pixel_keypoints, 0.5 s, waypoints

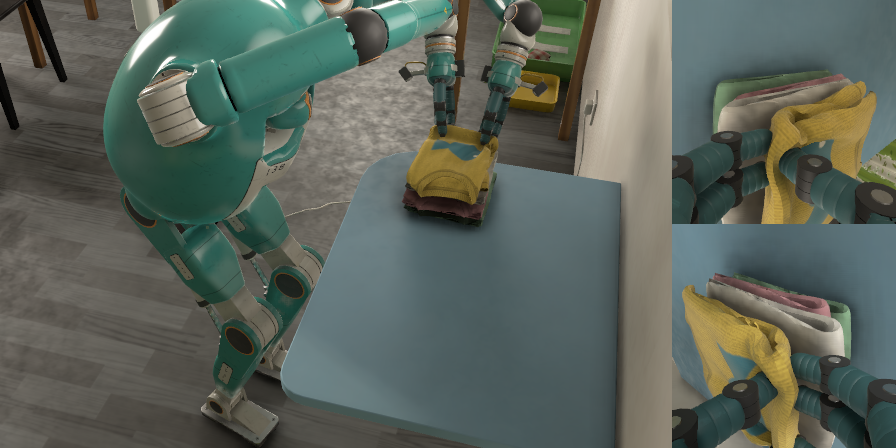R 209 -183 1542, 3 100 -3, 24 2 97, 4, tips 0 -11 144, 12 10 145, -12 11 146. L 287 -165 1518, -29 95 5, -25 -2 -97, 0, tips 0 4 144, 12 -14 145, -12 -13 145. Base. Camera 976, 0 -75 -66

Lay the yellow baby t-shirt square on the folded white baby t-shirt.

R603271506606360507606363503t500507497i500495498m500494498 L666284506647373507648374503t500479488i500516493m500516493 B500500500
